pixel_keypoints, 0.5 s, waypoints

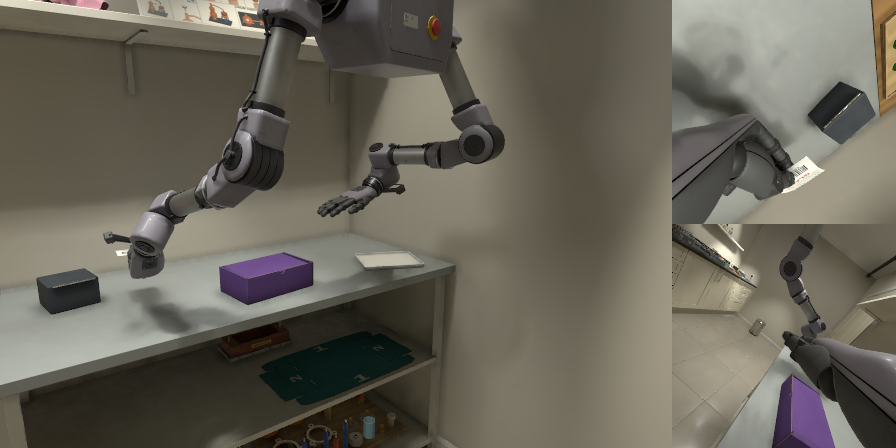R 41 14 1270, -25 97 -3, -69 -20 -70, 30, tips 55 104 75, 30 144 97, 5 153 102, -20 145 97, -44 122 85. L -524 78 1152, -54 -24 81, 4 -97 -26, 0, tips 15 -40 124, 21 -51 125, 5 -52 124, -12 -43 56, -28 -40 51. Base. Camera 461, 0 -98 -21

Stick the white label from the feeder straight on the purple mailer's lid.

R524445501t500500500i500500500m500500500r500500500l500500501 L315560499324530514325545515t501490497i499506498m500503498r500500500l500500500
